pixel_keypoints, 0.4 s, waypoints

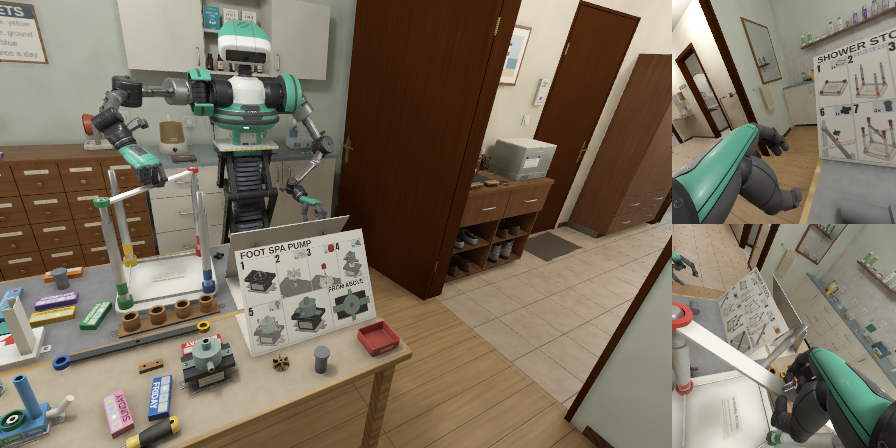R -566 -113 1053, -7 88 48, 94 21 -27, 9, tips 17 30 107, 18 62 108, 6 45 62, -10 43 56, -22 42 51. L -96 -6 1516, 14 98 -11, -88 18 44, 56, tips 15 -11 124, 24 -82 125, 6 -82 125, -10 -41 66, -21 -39 60. Base. Camera 772, 8 -89 -44

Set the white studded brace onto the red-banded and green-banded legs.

R311394507316449505322451508t500509496i502489494m500499501r500500500l501500500 L474458500470499502486494498t500500500i500500500m500500500r500500500l500500500 B500500500
